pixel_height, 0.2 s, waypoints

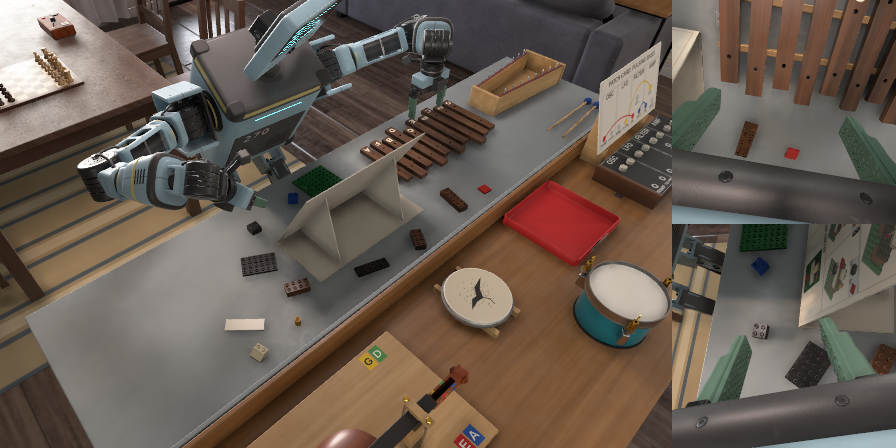R -207 804 890, 32 75 59, 85 4 -52, 64. L 279 820 1319, 0 100 0, 78 0 62, 110. Base. Camera 1039, 0 71 70, 100 0 0

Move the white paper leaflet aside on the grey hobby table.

R265202235520517508494 L425107219 B499500500
